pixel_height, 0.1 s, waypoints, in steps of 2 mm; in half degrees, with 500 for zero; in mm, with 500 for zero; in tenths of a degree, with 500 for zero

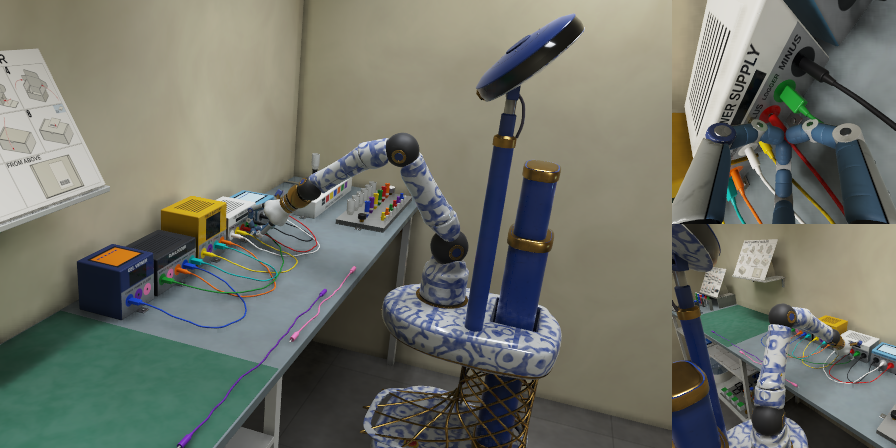R -214 729 1966, -71 67 22, 64 75 -20, 4, tips 0 -9 131, 9 6 133, -10 5 133. Base. Camera 1573, 3 33 94, 100 -8 0

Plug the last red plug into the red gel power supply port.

R249228422500500500496t500512490i480488481m521489480 B500500500
